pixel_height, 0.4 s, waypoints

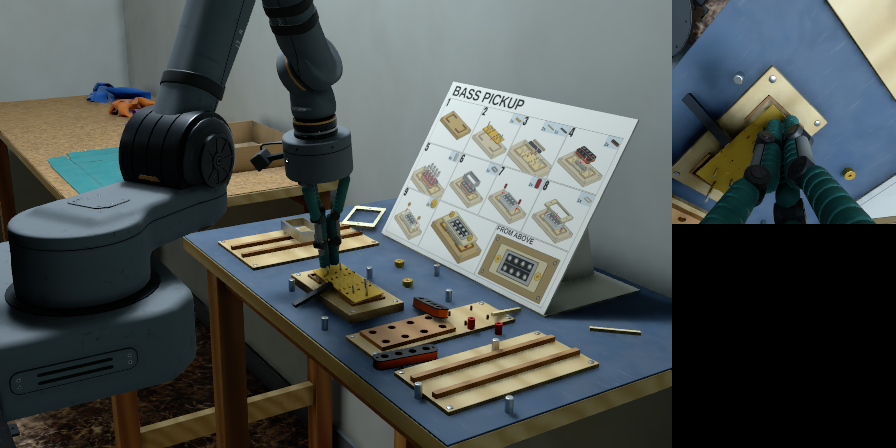R -16 450 1226, 7 99 8, -48 -4 88, 3. Base. Camera 493, 0 31 95, 100 1 0

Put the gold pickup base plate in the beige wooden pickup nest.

R325260039497502499498 B500500500
